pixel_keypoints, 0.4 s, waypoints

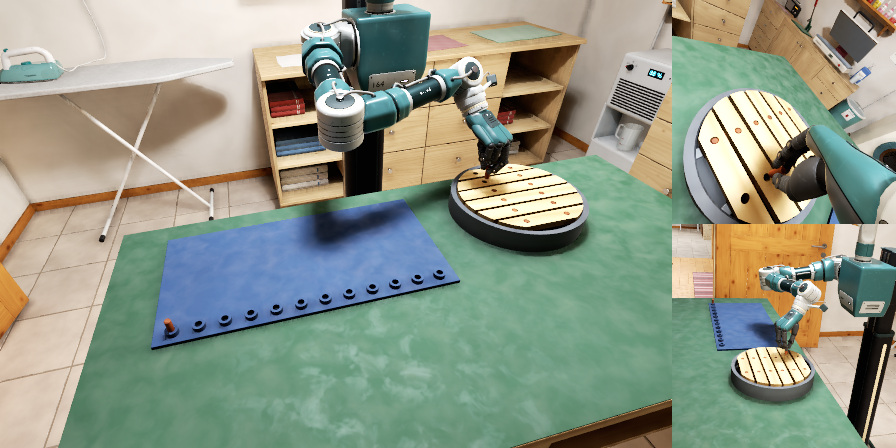R 375 -141 946, 4 79 61, 63 45 -63, 4, tips 15 36 125, 24 54 125, 6 56 125, -10 41 61, -21 40 55. Base. Camera 586, -4 -79 -61

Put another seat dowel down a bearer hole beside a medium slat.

R659349509645416506652419511t501505499i499497499m500498499r500500500l500500500 B499500500
